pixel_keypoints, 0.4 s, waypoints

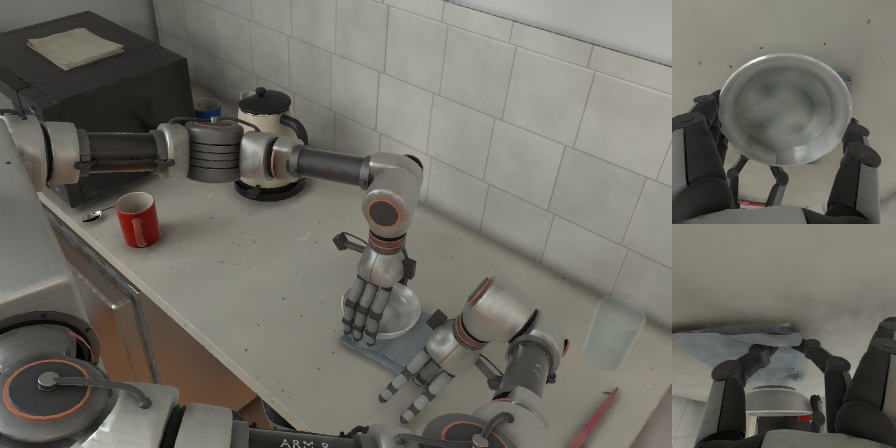R 153 247 1049, -33 56 76, -63 47 -62, 11, tips 0 -15 145, 23 102 130, 0 14 146, -23 103 129. L 79 148 1092, -2 79 61, 56 -50 66, 126, tips 0 78 143, 23 -69 146, 0 -73 145, -23 -69 146. Base. Camera 857, 1 -79 -61

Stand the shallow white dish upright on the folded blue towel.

R622672500594706502583726499t500499500i500502498m500501500r500500500 L571563501584605498546676504t500473508i500512503m500516504r500511503 B500500500
